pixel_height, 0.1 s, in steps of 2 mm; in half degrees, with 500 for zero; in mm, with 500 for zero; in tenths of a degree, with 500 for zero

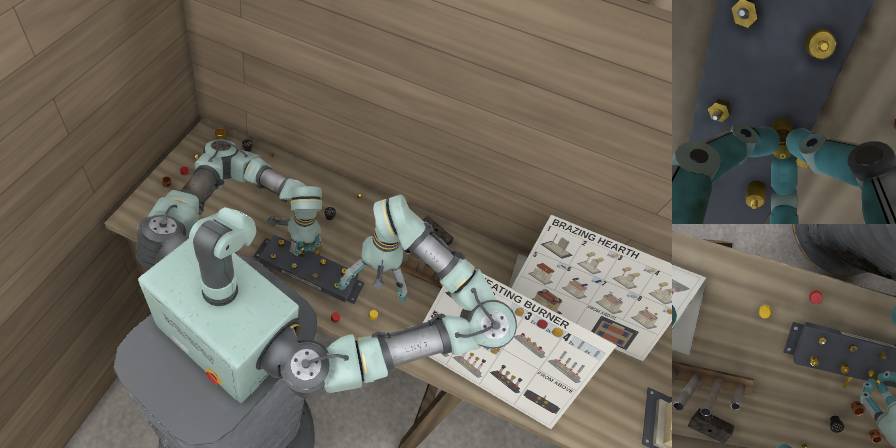R 201 1074 625, 0 100 0, -77 0 64, 142, tips 0 -82 147, 71 41 147, -71 41 147. L 32 1308 845, 0 100 2, -43 -2 90, 8, tips 0 11 147, 11 -6 147, -11 -6 146. Base. Camera 2232, 8 81 58, 99 -10 0

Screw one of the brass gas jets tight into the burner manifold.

R374275579 L301247460500500500492t500491495i489509493m510506494 B500500500
